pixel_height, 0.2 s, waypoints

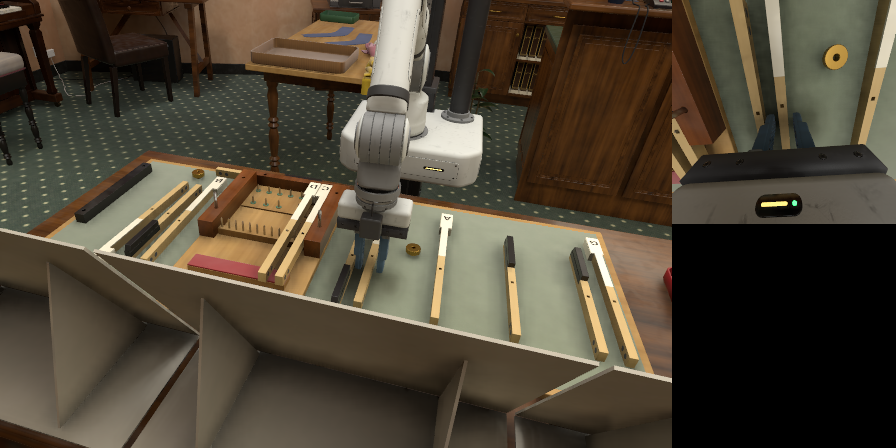R 79 496 635, 0 100 0, 97 0 -24, 25. Base. Camera 529, 2 55 83, 100 -4 0

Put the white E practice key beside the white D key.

R369262033500500501475 B501500500
